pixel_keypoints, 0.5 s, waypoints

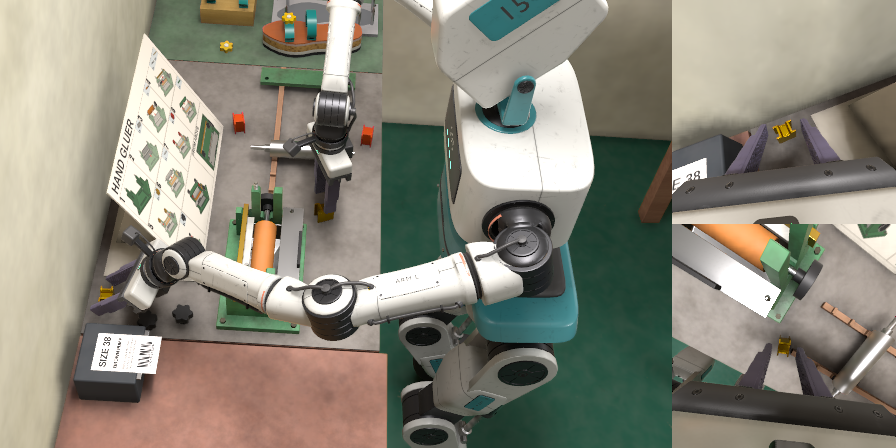R -22 -55 2002, -6 61 79, -36 -75 55, 44. L -439 134 1864, -68 29 67, 27 -75 60, 61. Base. Camera 1616, 5 -61 -79

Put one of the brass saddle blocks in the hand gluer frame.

R491401500494476500483442500 L305579501276590494266616507 B500500500
